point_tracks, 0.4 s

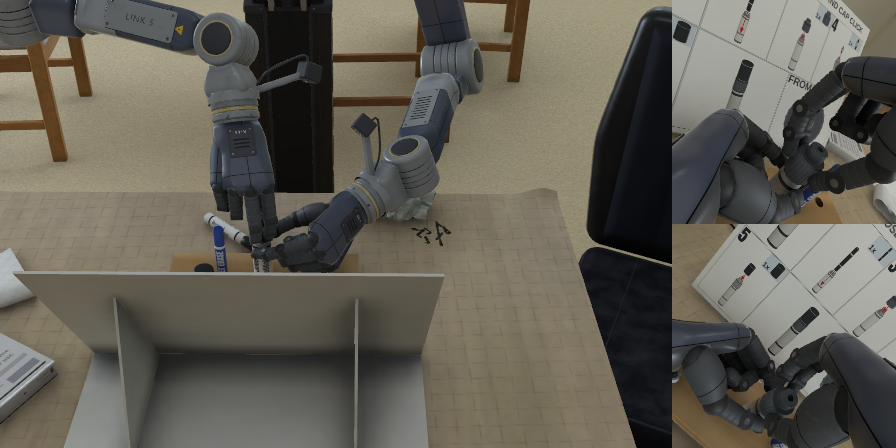R -100 1 1156, 1 79 61, 19 60 -78, 19, tips 15 30 124, 24 65 125, 6 64 125, -10 42 56, -22 41 51. L -97 28 1175, -95 24 20, 2 -61 79, 8, tips 15 -30 124, 16 -62 126, 6 -44 66, -10 -42 59, -21 -41 53. Base. Camera 1691, -1 -80 -60
0: (252.3, 145.8, 1.083)
1: (256.8, 214.7, 1.171)
2: (260.4, 232.7, 1.140)
3: (0.015, 0.030, 0.124)
4: (0.024, 0.065, 0.125)
5: (0.006, 0.064, 0.125)
6: (-0.010, 0.042, 0.056)
7: (-0.022, 0.041, 0.051)
10: (347.6, 222.3, 1.150)
11: (262.5, 237.5, 1.186)
12: (260.8, 251.0, 1.163)
13: (0.015, -0.030, 0.124)
14: (0.016, -0.062, 0.126)
15: (0.006, -0.044, 0.066)
16: (-0.010, -0.042, 0.059)
17: (-0.021, -0.041, 0.053)
base: (0.000, 0.000, 0.000)

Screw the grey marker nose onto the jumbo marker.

0: (253.4, 145.4, 1.082)
1: (265.5, 219.6, 1.162)
2: (252.0, 227.9, 1.147)
3: (0.016, 0.047, 0.119)
4: (0.022, 0.056, 0.123)
5: (0.006, 0.056, 0.122)
6: (-0.011, 0.042, 0.056)
7: (-0.022, 0.042, 0.050)
10: (348.9, 222.1, 1.150)
11: (263.5, 239.4, 1.182)
12: (262.3, 248.8, 1.167)
13: (0.015, -0.035, 0.123)
14: (0.017, -0.055, 0.124)
15: (0.006, -0.045, 0.064)
16: (-0.010, -0.042, 0.057)
17: (-0.021, -0.041, 0.052)
